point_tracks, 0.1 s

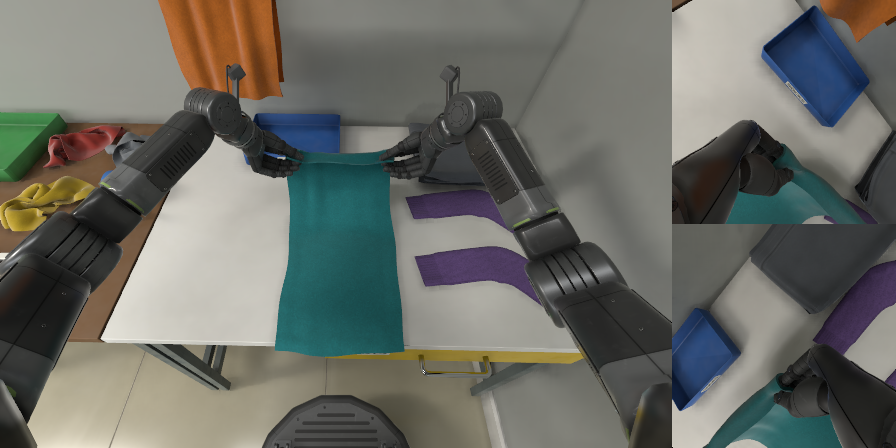R 115 -151 712, -86 17 48, 51 16 85, 0, tips 14 41 125, 22 52 126, 4 50 125, -12 47 121, -28 49 109. L -90 -154 713, 87 18 47, 49 -16 -85, 0, tips 13 -41 124, 22 -51 126, 3 -50 125, -13 -47 121, -28 -49 109. Base. Head 0 52. Camera 1439, 0 -61 -79
0: (439.0, 140.9, 0.654)
1: (383.6, 155.0, 0.703)
2: (386.9, 158.0, 0.720)
3: (0.014, 0.041, 0.125)
4: (0.022, 0.052, 0.126)
5: (0.004, 0.050, 0.125)
6: (-0.012, 0.047, 0.121)
7: (-0.028, 0.049, 0.109)
10: (242.9, 139.2, 0.657)
11: (297.3, 153.9, 0.705)
12: (293.9, 156.9, 0.722)
13: (0.013, -0.041, 0.124)
14: (0.022, -0.051, 0.126)
15: (0.003, -0.050, 0.125)
16: (-0.013, -0.047, 0.121)
17: (-0.028, -0.049, 0.109)
base: (0.000, 0.000, 0.000)
head: (0.000, 0.907)

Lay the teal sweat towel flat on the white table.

0: (440.8, 148.6, 0.643)
1: (384.5, 163.3, 0.691)
2: (387.8, 166.5, 0.708)
3: (0.019, 0.077, 0.105)
4: (0.018, 0.029, 0.115)
5: (0.005, 0.041, 0.119)
7: (-0.028, 0.050, 0.109)
10: (240.8, 147.6, 0.646)
11: (296.2, 162.8, 0.693)
12: (292.8, 165.9, 0.710)
13: (0.019, -0.075, 0.106)
14: (0.019, -0.029, 0.115)
15: (0.005, -0.040, 0.120)
17: (-0.027, -0.049, 0.109)
head: (0.000, 0.906)
